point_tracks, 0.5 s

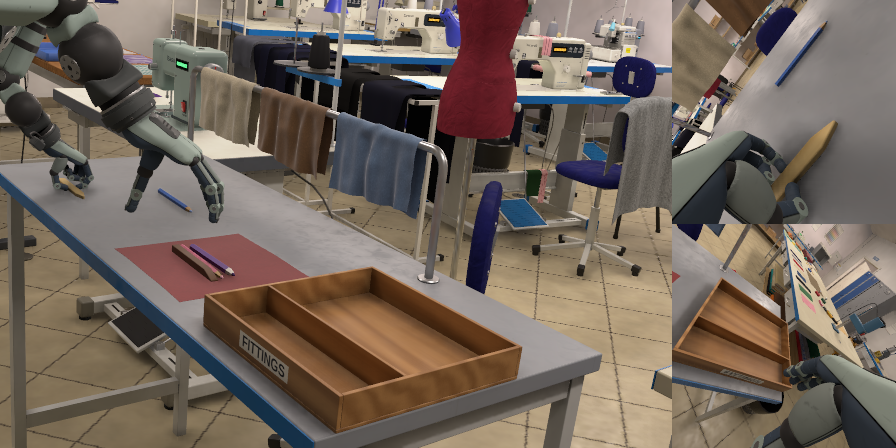R -196 -20 1044, -10 95 30, 99 8 8, 81, tips 13 -10 103, 18 89 104, 3 90 105, -11 90 102. L -564 -70 1850, -10 95 29, -82 9 -57, 7, tips 15 -25 90, 15 -52 91, 6 -37 57, -8 -34 51. Base. Camera 1354, 9 -95 -30
0: (176.3, 108.2, 1.008)
1: (129.9, 203.5, 1.040)
2: (214.1, 209.9, 1.048)
3: (0.013, -0.010, 0.103)
4: (0.018, 0.089, 0.104)
5: (0.003, 0.090, 0.105)
6: (-0.011, 0.090, 0.102)
10: (71.5, 134.9, 1.815)
11: (64.7, 190.5, 1.842)
12: (77.1, 189.7, 1.857)
13: (0.015, -0.025, 0.090)
14: (0.015, -0.052, 0.091)
15: (0.006, -0.037, 0.057)
16: (-0.008, -0.034, 0.051)
base: (0.000, 0.000, 0.000)

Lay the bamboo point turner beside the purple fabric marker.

0: (176.3, 108.3, 1.008)
1: (129.9, 203.6, 1.040)
2: (214.1, 210.0, 1.048)
10: (71.6, 132.8, 1.814)
11: (66.3, 188.4, 1.843)
12: (75.6, 187.7, 1.855)
13: (0.015, -0.028, 0.089)
14: (0.016, -0.048, 0.090)
15: (0.006, -0.038, 0.054)
16: (-0.008, -0.035, 0.049)
